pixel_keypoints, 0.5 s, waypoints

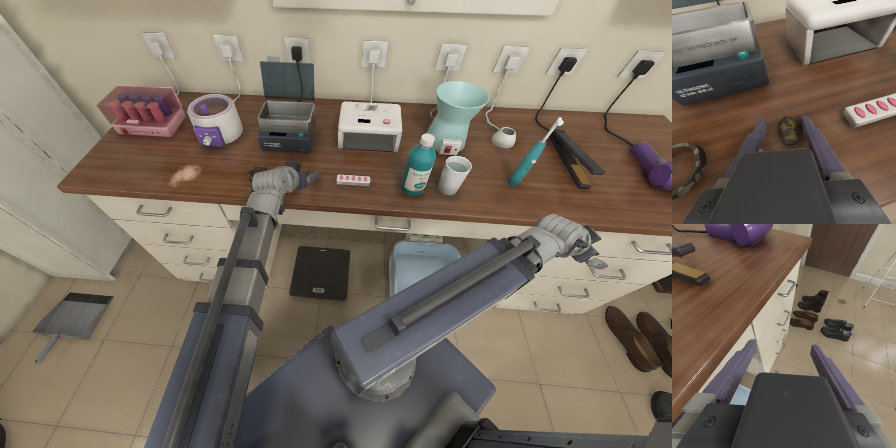R 623 63 684, 79 19 59, 24 79 -57, 80. L -90 -155 842, 25 -28 93, 95 25 -18, 52. Camera 606, 0 -58 -81

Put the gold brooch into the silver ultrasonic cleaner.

R735526500734512500764563500 L454430499473424505467422494
